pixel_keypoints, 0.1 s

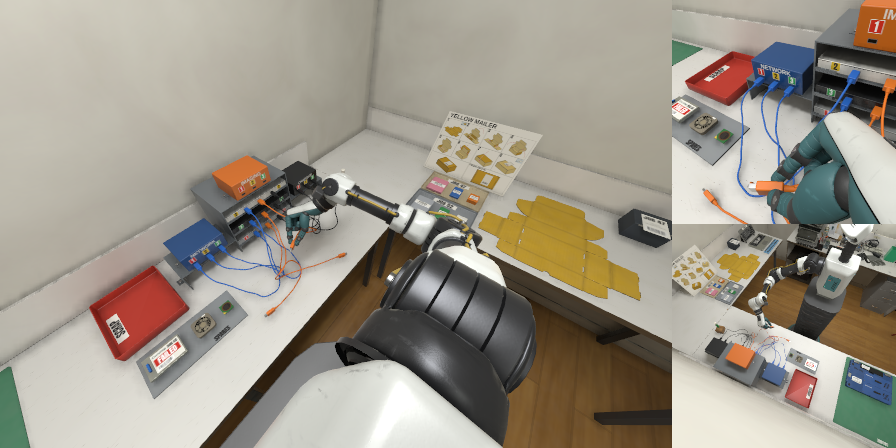R -133 51 692, -24 95 19, -91 -28 30, 0, tips 13 34 124, 17 52 126, 6 45 63, -10 42 56, -22 42 51. Base. Head -50 48. Camera 748, 0 -67 -75

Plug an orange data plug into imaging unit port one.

R464461493459519493454516494t504527489i505472486m500500500r500500500l501499501 B500500500 E501500
